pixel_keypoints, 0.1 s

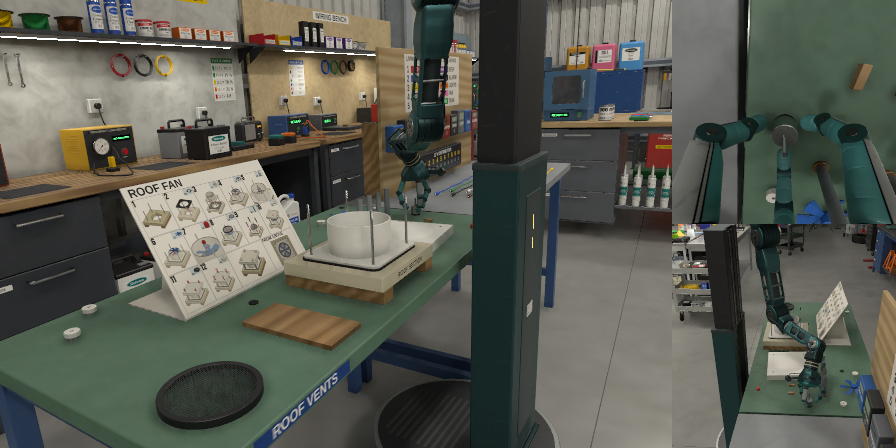R 277 -63 1739, 6 96 26, -80 20 -56, 46, tips 0 -31 153, 27 15 153, -27 16 153. Base. Camera 1233, -6 -96 -26

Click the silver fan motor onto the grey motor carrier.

R578421500584469498572474501t500506500i494496500m506497500 B500500500
